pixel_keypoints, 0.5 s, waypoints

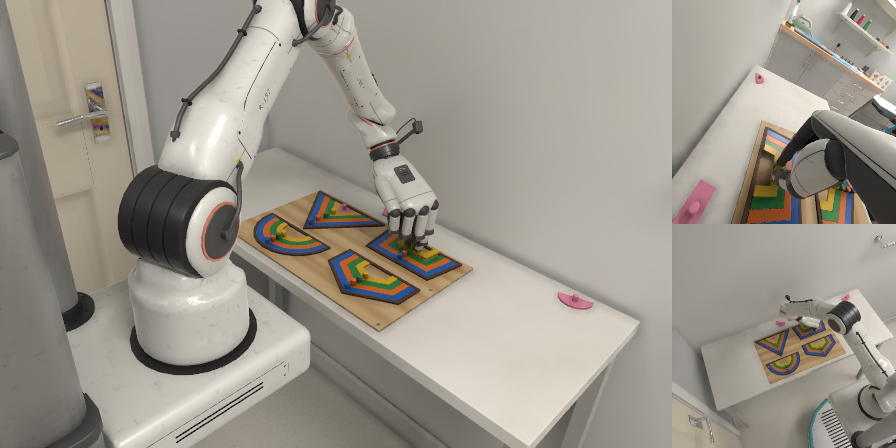R 169 37 1236, 4 84 55, 49 46 -74, 0, tips 22 52 177, 23 80 178, 9 64 89, -14 61 80, -31 59 72. Base. Camera 690, 3 -86 -51

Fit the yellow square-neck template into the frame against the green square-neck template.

R580453507573523502579529502t501510497i501490497m500500500r499500500l501500500 B500500500
